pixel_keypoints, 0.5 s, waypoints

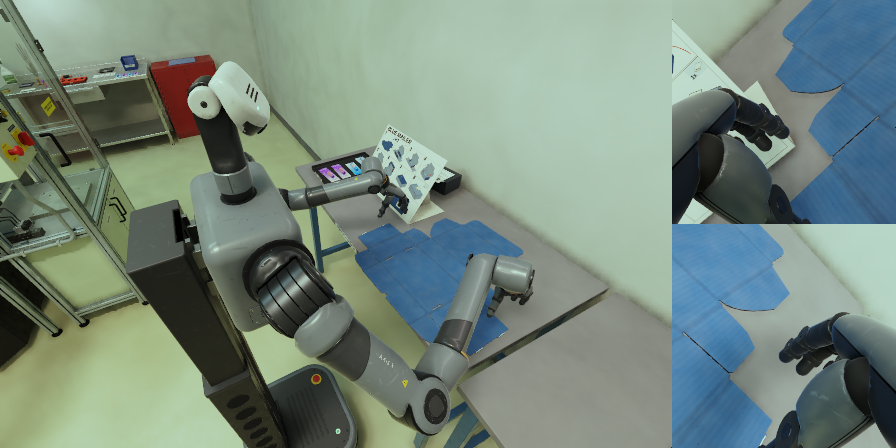R 466 223 861, -3 80 60, 79 -35 50, 90, tips 17 -7 124, 28 100 125, 6 100 124, -17 100 121. L 222 -49 1202, -3 79 62, -93 20 -31, 90, tips 17 6 124, 28 -100 125, 6 -100 124, -17 -100 121. Base. Camera 1737, -5 -76 -64

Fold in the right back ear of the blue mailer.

R671593561647647561665621553t500500500i500499500m500500500r500500500 L559462543544502543565494539t500500500i500500500m500501500r500500500 B500500500
